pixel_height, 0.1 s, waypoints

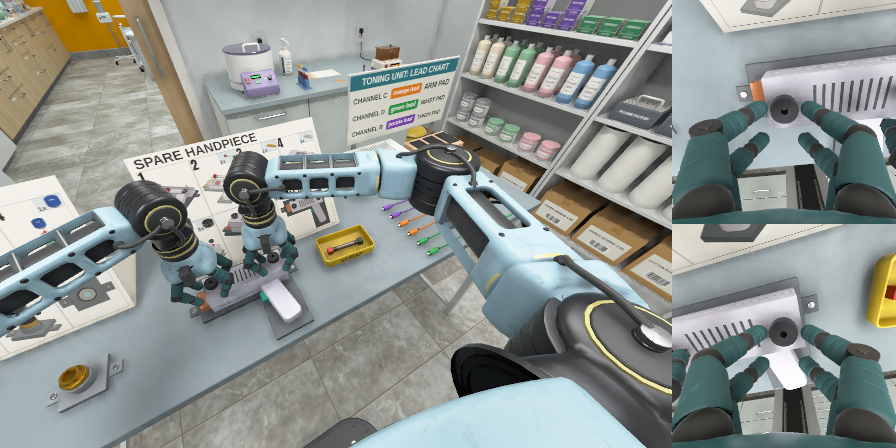R -138 456 324, 0 100 -2, 96 0 29, 31, tips 18 -24 131, 19 24 131, -19 23 131, -19 -23 131. L -255 456 258, 0 100 1, 93 -1 38, 30, tips 19 23 131, 19 -23 131, -19 -23 131, -19 23 131. Base. Camera 535, 0 72 70, 100 0 0

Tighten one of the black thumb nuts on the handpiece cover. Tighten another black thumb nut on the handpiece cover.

R280256077508377508499t500500500i500500500m500500500r500500499 L217281080493377492501i500498500m500500500r500499499 B500500500
